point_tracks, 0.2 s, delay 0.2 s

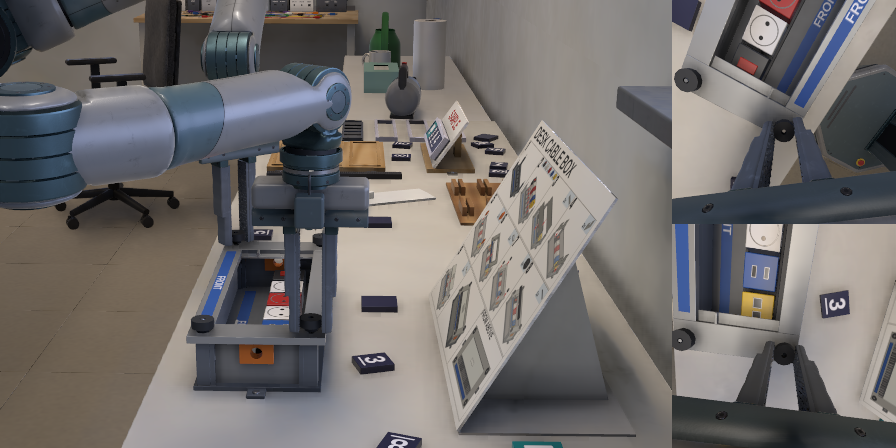R -29 111 1209, -1 96 28, 100 2 -3, 25. L -147 15 1535, 0 96 28, -81 17 -56, 25. Base. Camera 533, 0 -96 -28
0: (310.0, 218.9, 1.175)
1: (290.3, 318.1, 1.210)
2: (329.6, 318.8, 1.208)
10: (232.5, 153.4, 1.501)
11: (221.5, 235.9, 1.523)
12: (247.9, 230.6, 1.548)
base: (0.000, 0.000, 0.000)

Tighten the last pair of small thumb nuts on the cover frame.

0: (310.0, 218.7, 1.178)
1: (306.8, 315.4, 1.220)
2: (313.5, 321.2, 1.202)
10: (232.7, 154.0, 1.501)
11: (229.1, 232.9, 1.540)
12: (240.7, 234.7, 1.531)
